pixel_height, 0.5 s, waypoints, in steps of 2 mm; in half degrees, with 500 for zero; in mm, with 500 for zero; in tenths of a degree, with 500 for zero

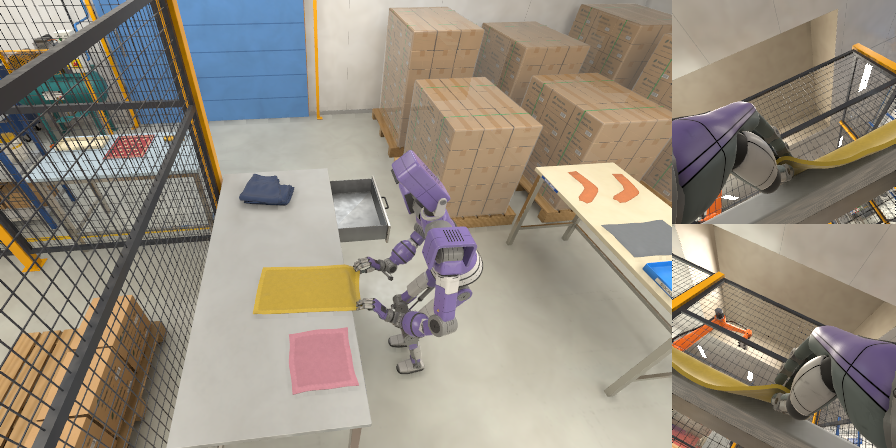R 124 1459 1218, -91 21 -36, -19 -98 -7, 10, tips 15 35 123, 21 61 125, 4 61 125, -12 59 122. L 123 1457 1000, -97 20 15, 20 98 -3, 0, tips 14 -41 122, 21 -55 125, 4 -54 125, -13 -50 122. Base. Camera 2262, 0 68 74, 100 -1 0

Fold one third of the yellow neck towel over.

R356270401500500500492t499503501i500495500m500494501r500492500 L358304402t505475488i499517493m500511495r500502500
